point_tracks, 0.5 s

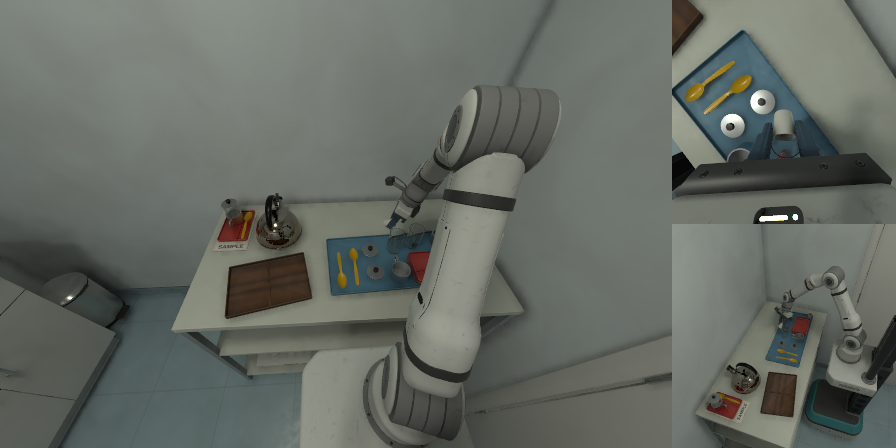R 204 -7 816, -26 56 78, 46 -64 62, 32. Base. Camera 1571, 0 -69 -72
0: (408.1, 199.7, 0.722)
1: (388.8, 225.6, 0.800)
2: (393.1, 216.6, 0.832)
base: (0.000, 0.000, 0.000)

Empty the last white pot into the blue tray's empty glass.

0: (421.6, 212.8, 0.733)
1: (391.3, 228.7, 0.808)
2: (395.3, 220.0, 0.838)
